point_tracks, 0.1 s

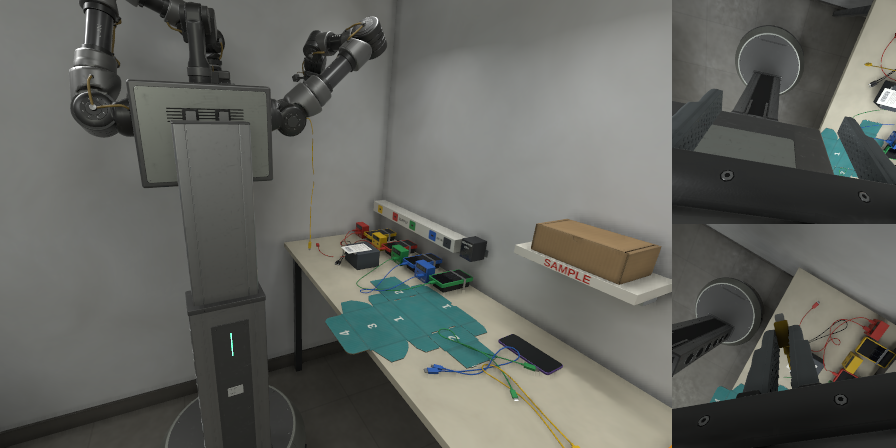R -137 -450 1428, -27 87 40, 40 -28 87, 11. L -422 -403 1192, -3 95 32, 90 -11 41, 110. Base. Camera 653, 3 -95 -32
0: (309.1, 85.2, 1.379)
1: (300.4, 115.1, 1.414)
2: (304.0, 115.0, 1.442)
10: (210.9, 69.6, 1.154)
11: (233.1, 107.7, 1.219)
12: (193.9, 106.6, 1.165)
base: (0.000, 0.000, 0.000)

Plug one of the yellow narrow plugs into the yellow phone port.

0: (309.4, 85.0, 1.376)
1: (301.3, 114.9, 1.416)
2: (303.6, 114.8, 1.434)
10: (211.0, 69.3, 1.151)
11: (233.2, 107.5, 1.216)
12: (193.9, 106.5, 1.163)
base: (0.014, 0.000, 0.000)
